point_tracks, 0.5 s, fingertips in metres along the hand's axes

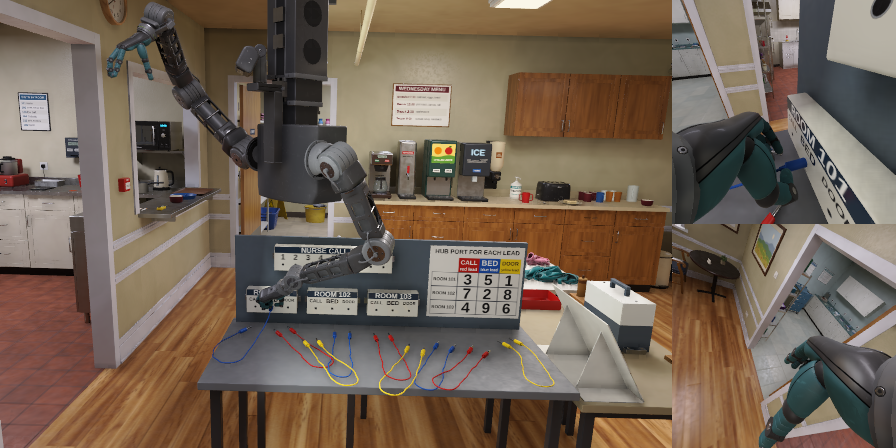R -646 -474 1579, -3 98 19, -71 12 -70, 96, tips 15 -12 123, 21 106 124, 4 106 125, -13 107 122. L -258 330 1977, -2 75 66, 100 3 1, 14, tips 17 -26 107, 17 -68 108, 6 -44 74, -10 -40 66. Base. Camera 812, 3 -98 -19
0: (129.6, 34.1, 1.555)
1: (149.3, 75.5, 1.619)
2: (113.0, 72.2, 1.538)
3 thumb: (0.015, -0.012, 0.123)
4 index: (0.021, 0.106, 0.124)
5 middle: (0.004, 0.106, 0.125)
6 ring: (-0.013, 0.107, 0.122)
10: (268.1, 285.9, 1.897)
11: (274.4, 306.1, 1.977)
12: (265.7, 305.9, 1.977)
13 thumb: (0.017, -0.026, 0.107)
14 index: (0.017, -0.068, 0.108)
15 middle: (0.006, -0.044, 0.074)
16 ring: (-0.010, -0.040, 0.066)
base: (0.000, 0.000, 0.000)

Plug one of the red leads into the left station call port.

0: (129.7, 34.2, 1.555)
1: (149.4, 75.6, 1.619)
2: (113.2, 72.3, 1.538)
10: (280.1, 288.6, 1.851)
11: (281.2, 308.8, 1.933)
12: (272.3, 309.6, 1.922)
